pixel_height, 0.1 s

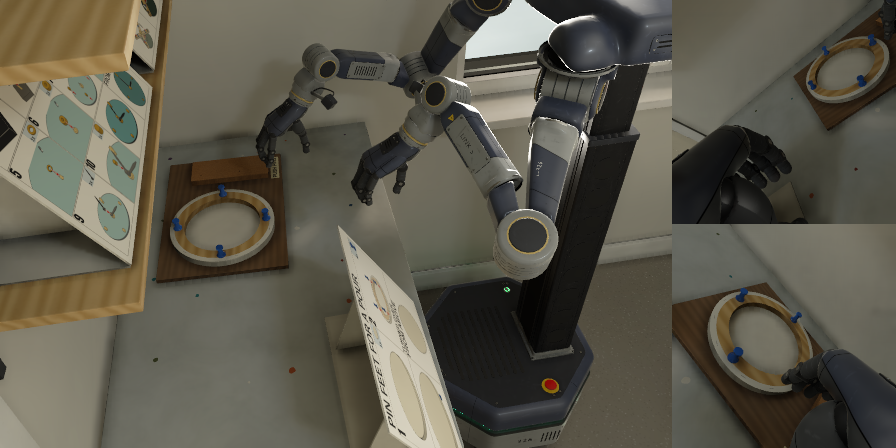R -169 949 1241, 1 100 0, -90 1 -43, 83, tips 15 -2 125, 21 97 127, 4 96 126, -12 96 122, -28 96 106. L 44 842 974, 0 100 0, 99 0 14, 45, tips 15 -17 124, 21 -77 125, 4 -77 125, -13 -77 121, -27 -79 109. Base. Camera 1088, -4 69 72, 100 5 0

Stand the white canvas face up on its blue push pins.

R275167120499494501499t500499500i500503499m500500500l500500500 L381189246500500500499t500500500i500500500m500501500l500500500 B500500500
